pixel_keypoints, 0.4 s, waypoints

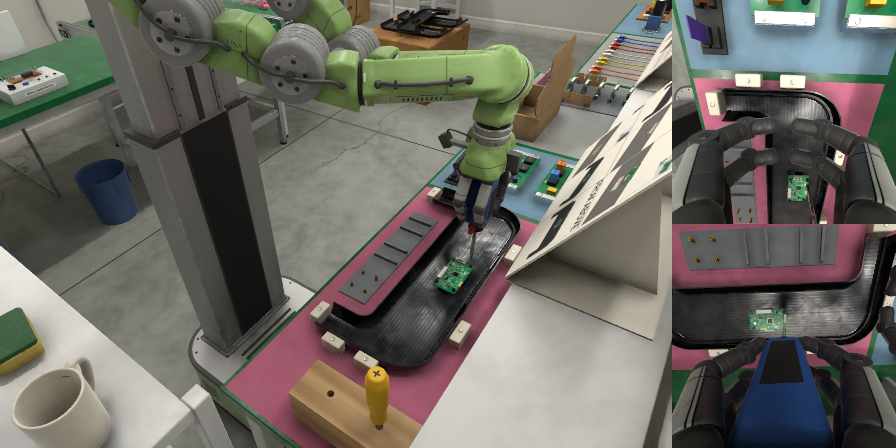R 260 -24 851, 6 77 63, 61 -53 59, 35, tips 19 -26 146, 18 25 146, -18 26 146, -18 -25 146. L 319 -84 1014, 6 77 64, 80 35 -50, 12, tips 18 14 131, 18 -14 131, -18 -14 130, -18 14 130. Base. Camera 1477, -7 -77 -64

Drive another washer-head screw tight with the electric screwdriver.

R649400505636492510645475499t500526490i501465484m501463483r501535485 L653368500653445498637436502t500500500i500500500m500500500r500500500 B500500500
